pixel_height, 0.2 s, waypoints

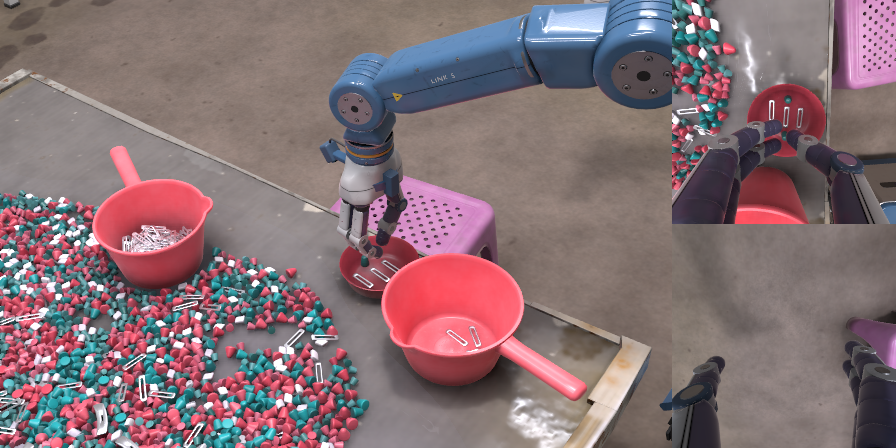R 401 869 1412, 0 100 0, -63 0 -78, 126, tips 0 -75 146, 12 74 147, -12 74 147. L -11 818 894, 0 100 0, 73 0 69, 4, tips 0 11 145, 12 -10 146, -12 -10 146. Camera 891, -5 66 75, 100 8 0

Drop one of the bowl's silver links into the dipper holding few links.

R599050022 L374253048500502501501t500500500i500500500m500500500
